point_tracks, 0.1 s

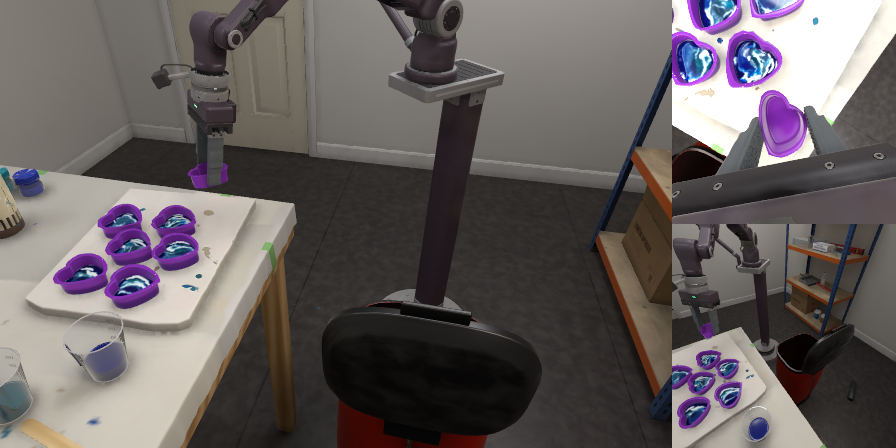R -245 -101 870, -15 85 50, -53 -50 69, 51. Camera 1331, 0 -81 -58
0: (208.5, 109.7, 0.810)
1: (214.2, 178.5, 0.846)
2: (201.9, 163.1, 0.894)

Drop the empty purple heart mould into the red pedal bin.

0: (228.7, 111.8, 0.796)
1: (233.9, 181.7, 0.830)
2: (220.7, 166.7, 0.879)
